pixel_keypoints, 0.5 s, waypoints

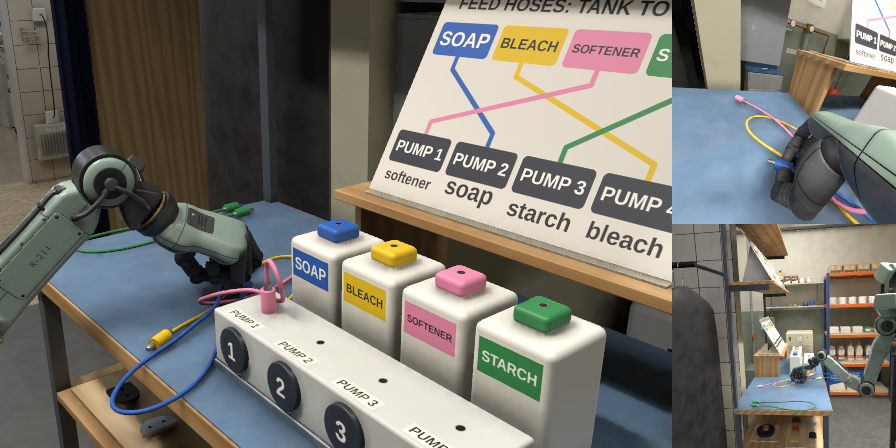R -168 88 1079, 3 74 67, 100 -7 3, 1, tips 23 41 128, 24 70 131, 8 52 83, -14 49 74. Base. Camera 443, 0 -95 -32

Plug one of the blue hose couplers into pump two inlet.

R377478494383567494394567494t500510495i502489495m500501493r500502494 B500500500
